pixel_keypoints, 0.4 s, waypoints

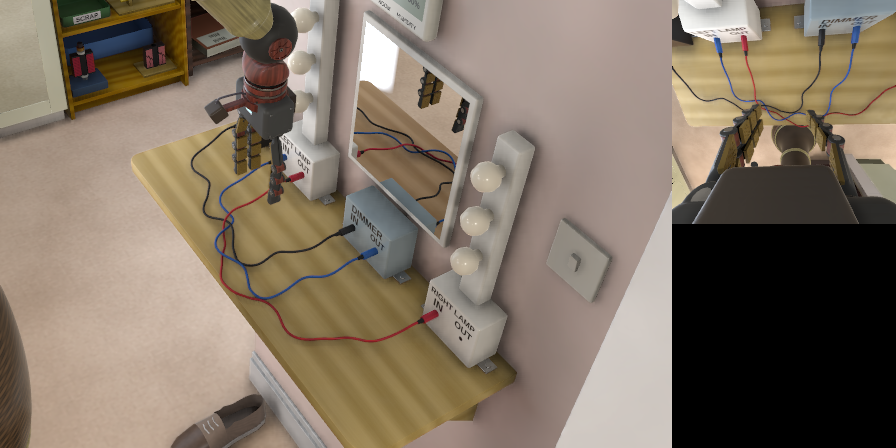R -122 -76 1396, -10 68 73, 55 65 -53, 72. Base. Camera 1990, 8 -73 -68

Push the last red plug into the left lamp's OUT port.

R422341496403400500441463485 B500500500
